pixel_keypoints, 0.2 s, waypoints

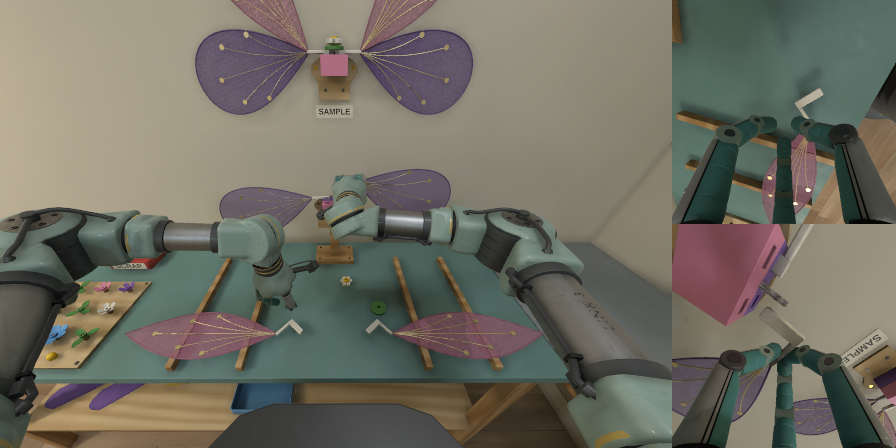R 42 -124 653, 8 -49 87, -13 -87 -48, 1, tips 0 -12 147, 4 6 144, -5 4 146. L -135 194 576, 3 71 70, 68 50 -54, 20, tips 0 18 147, 15 -9 147, -15 -9 146. Base. Head 0 34. Camera 596, 0 -82 -57

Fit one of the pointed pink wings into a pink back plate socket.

R512459502514444509512423492t500525484i478484480m527483476 L434583508448638480437621489t500500500i501500499m500500500 B500500500
